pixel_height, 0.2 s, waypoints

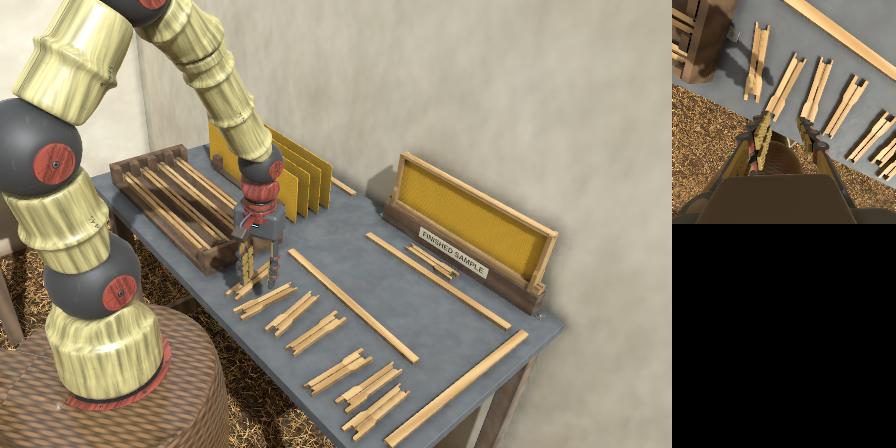R -99 779 897, -1 100 2, 95 1 -30, 43. Base. Camera 895, 5 58 82, 100 -8 0

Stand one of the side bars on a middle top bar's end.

R277291118499519499500 B500500500
